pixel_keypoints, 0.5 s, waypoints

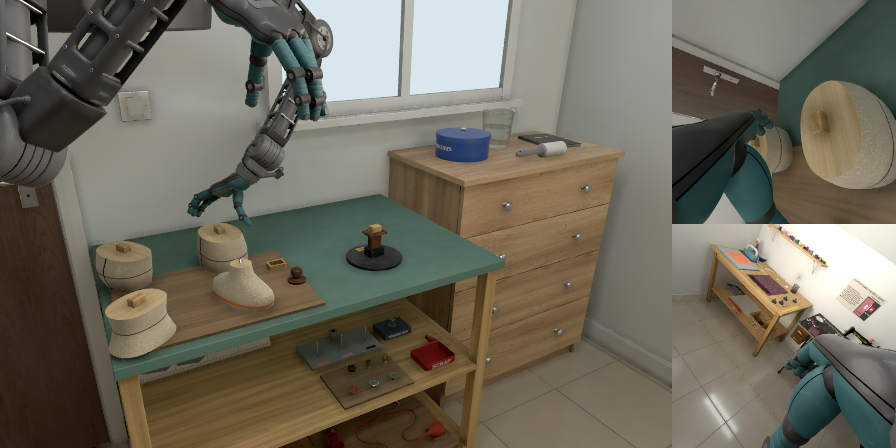R -66 -152 626, 5 90 43, 77 24 -59, 96, tips 15 -12 123, 21 106 124, 4 106 125, -13 107 122. L -300 -2 1312, -19 98 -6, 90 15 -41, 96, tips 15 36 107, 21 -130 107, 4 -130 108, -12 -131 104. Base. Camera 649, -1 -93 -38

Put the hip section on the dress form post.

L385426496404496518364491502t500492507i500511509m500510509r500510508 B500500500
